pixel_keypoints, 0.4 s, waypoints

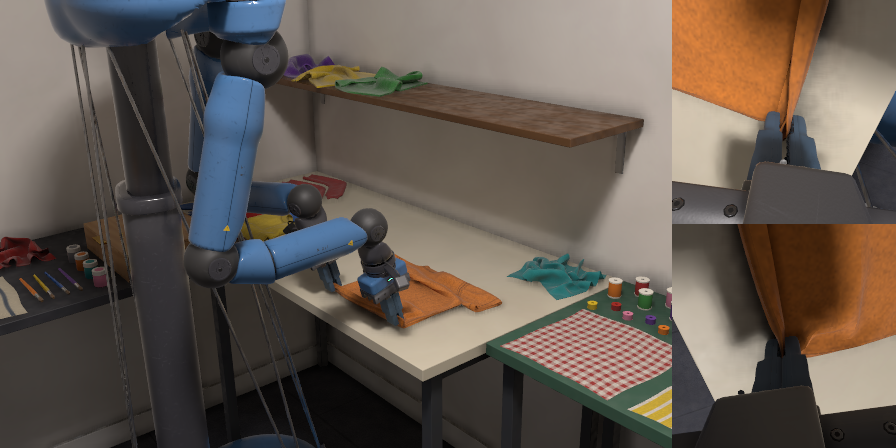R 123 193 1615, 27 84 48, 76 -49 42, 4. L -8 137 1787, 27 84 48, -77 49 -42, 9. Base. Camera 766, -5 -94 -34

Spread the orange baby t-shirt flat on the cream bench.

R546564501545647493564629502 L483520501485596494502581501 B500500500
